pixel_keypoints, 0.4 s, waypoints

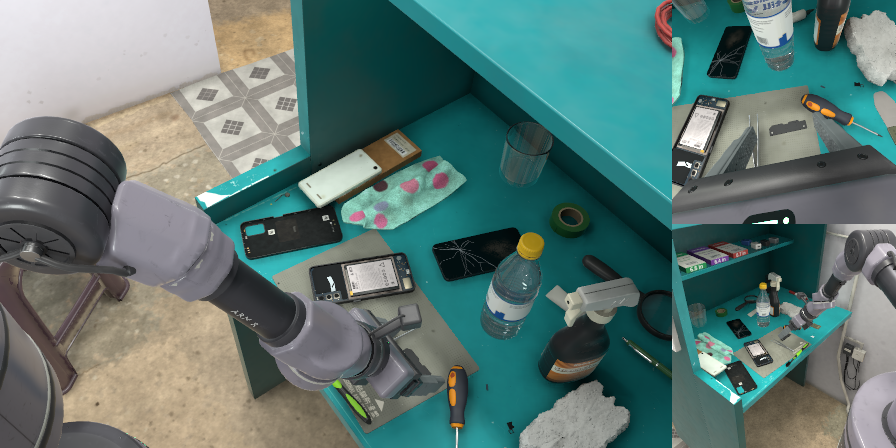R 108 188 938, 49 22 85, 57 66 -49, 87. Camera 911, -1 -60 -80

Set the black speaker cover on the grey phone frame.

R542700524557667519601747523
